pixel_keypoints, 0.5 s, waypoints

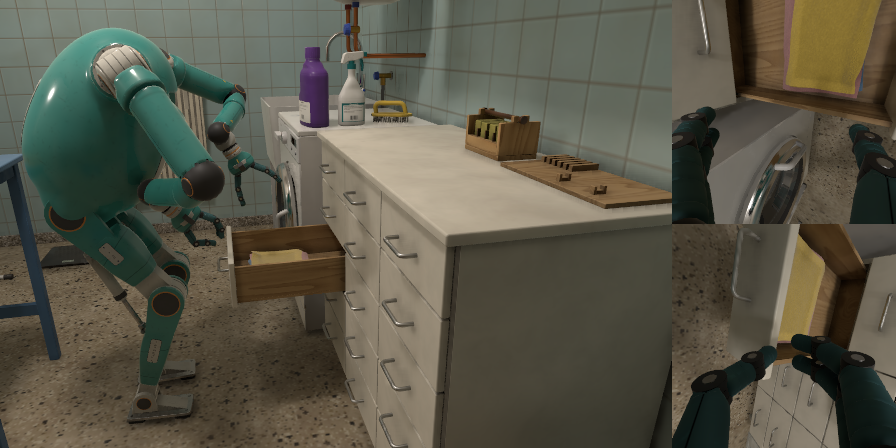R -360 42 1475, 59 55 59, 60 -79 13, 14, tips 0 -15 145, 12 15 146, -12 15 146. L -260 -116 1696, 51 77 38, -84 55 2, 126, tips 0 75 146, 12 -74 147, -12 -74 147. Base. Camera 1133, -1 -94 -34

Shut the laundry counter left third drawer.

R340529511373555516376547514t500507500i500493500m500493500 L398395505402455505436418503t500500500i500500500m500500500 B500500500
